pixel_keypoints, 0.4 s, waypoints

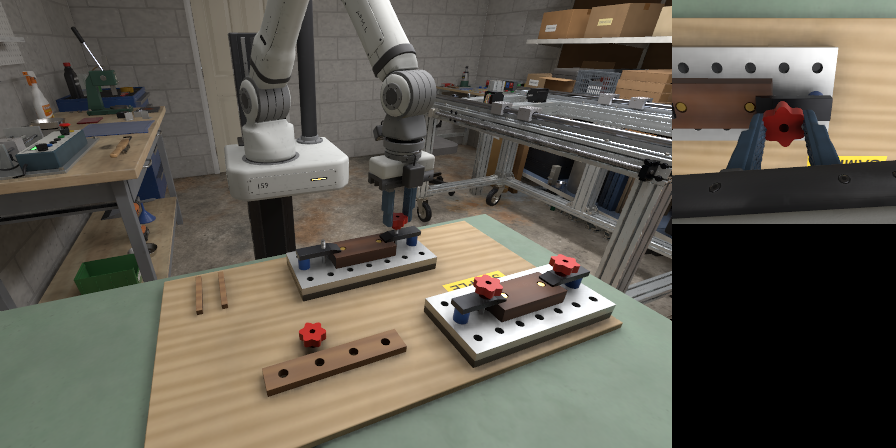R 119 -13 656, 1 88 47, 90 -21 38, 34. Base. Camera 404, -1 -88 -47

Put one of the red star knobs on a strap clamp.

R565405506555496515564492496 B500500500
